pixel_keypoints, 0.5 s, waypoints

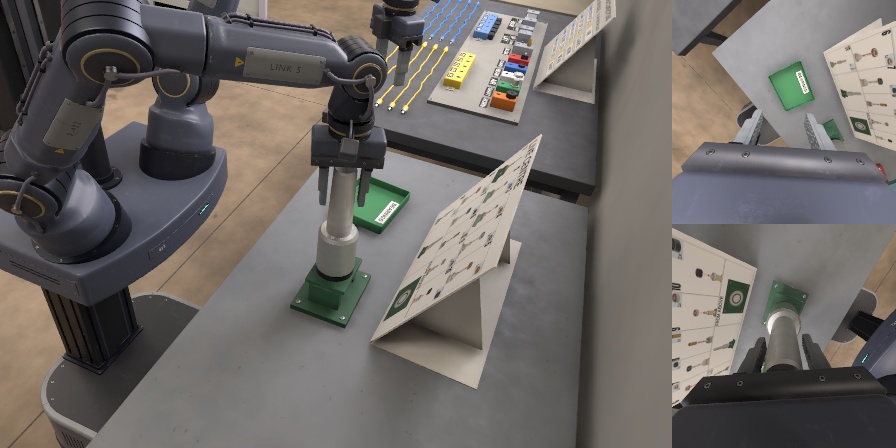R 10 -44 866, -8 77 64, -100 -4 -8, 52. L 108 -306 1067, -8 77 63, 49 58 -65, 60. Base. Camera 747, 8 -77 -64

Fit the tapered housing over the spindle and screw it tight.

R511363500514442526495476473 L561183500 B500500500
